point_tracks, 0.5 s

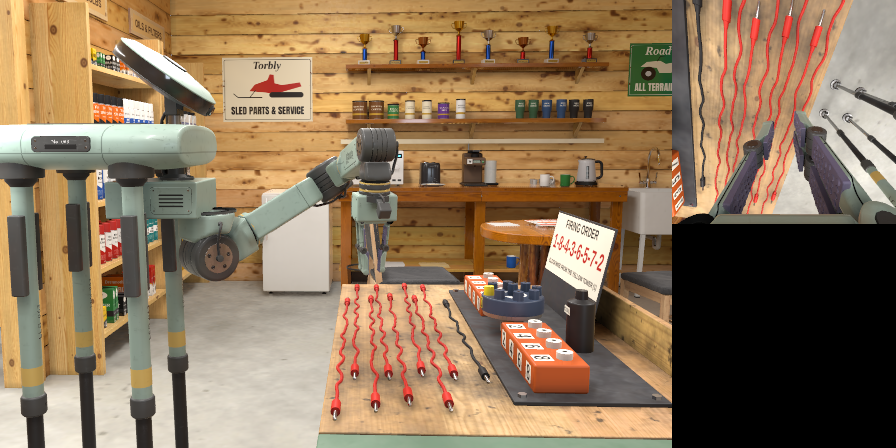R 76 82 1337, -2 98 21, -98 3 -20, 24. Base. Camera 432, 0 -99 -12
0: (373.2, 205.7, 1.312)
1: (381.8, 262.0, 1.341)
2: (361.3, 262.8, 1.332)
base: (0.000, 0.000, 0.000)

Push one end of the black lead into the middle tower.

0: (398.2, 202.7, 1.463)
1: (404.6, 253.7, 1.490)
2: (391.1, 255.8, 1.463)
